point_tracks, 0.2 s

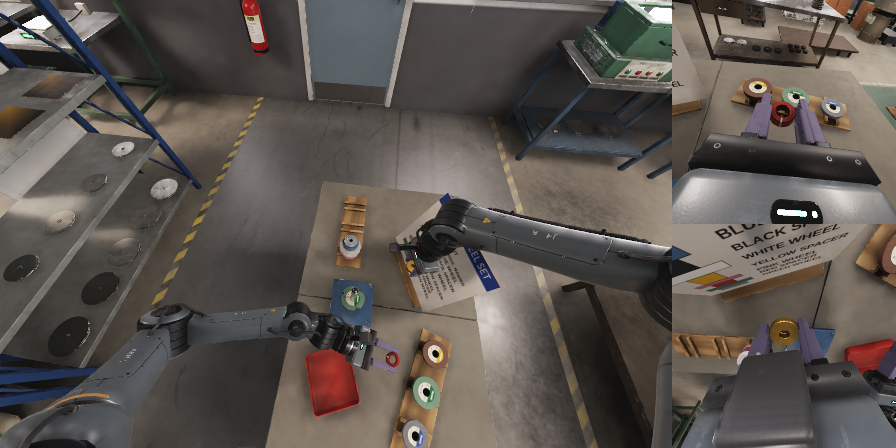R 241 133 700, 0 49 87, 13 87 -48, 39. L 154 371 614, 89 44 14, -33 82 -46, 35. Base. Camera 858, 0 -49 -87
0: (425.6, 250.8, 0.596)
1: (409.4, 256.6, 0.715)
2: (414.9, 274.6, 0.686)
10: (352.8, 342.4, 0.597)
11: (389.0, 369.4, 0.602)
12: (393.3, 347.4, 0.627)
base: (0.000, 0.000, 0.000)

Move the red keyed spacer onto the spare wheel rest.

0: (425.7, 250.8, 0.595)
1: (409.8, 258.0, 0.712)
2: (414.4, 273.0, 0.688)
10: (364.1, 355.1, 0.609)
11: (398.8, 381.6, 0.614)
12: (402.8, 363.8, 0.634)
